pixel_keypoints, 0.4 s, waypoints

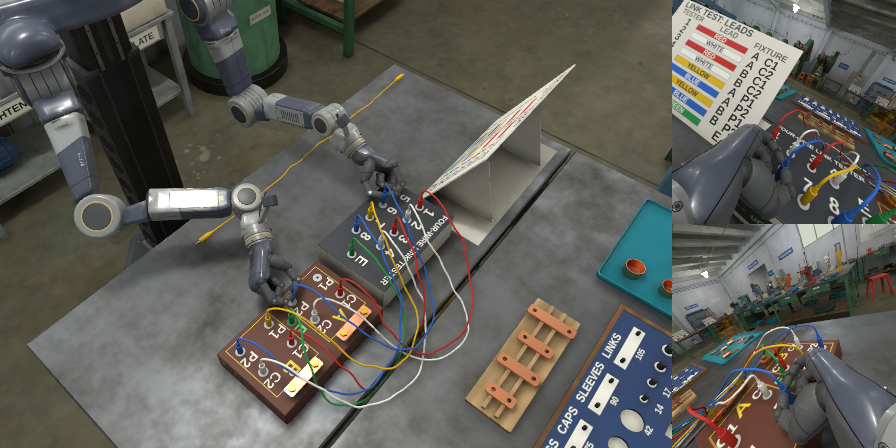R -84 152 1132, 76 64 10, -47 64 -61, 0, tips 18 36 106, 19 57 107, 7 45 63, -10 43 55, -22 42 50. L 114 -56 1268, 7 99 -15, -100 7 -1, 0, tips 19 -36 106, 19 -57 107, 6 -45 63, -10 -43 55, -22 -42 50. Base. Camera 1058, -1 -62 -78

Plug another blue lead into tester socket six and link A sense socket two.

R414554499461603499457613499t499514492i503484488m500500500r500500500l501499501 L543389502541464502553463502t499483490i504518487m500500500r500500500l501501500 B500500500
